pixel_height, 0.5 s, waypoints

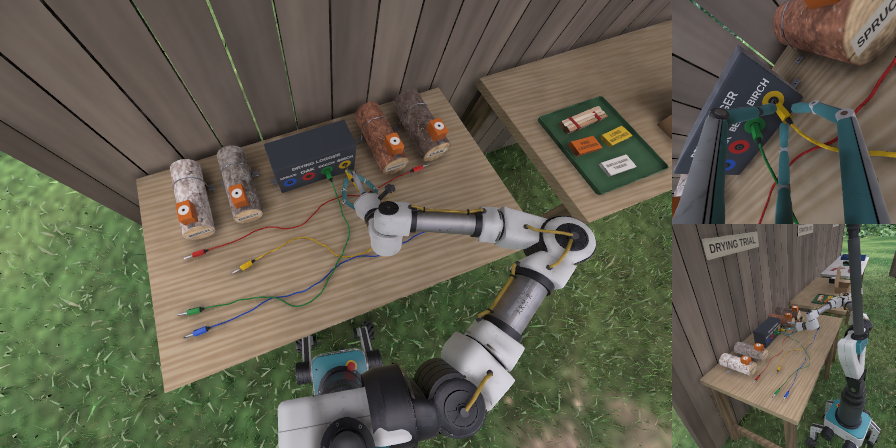R 46 793 472, -28 42 87, 27 90 -35, 27, tips 0 -19 199, 17 10 199, -17 10 199. Base. Camera 847, 0 93 36, 100 0 0

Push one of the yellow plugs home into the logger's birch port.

R350176053502500492493t500505500i496498500m503498500 B500500500
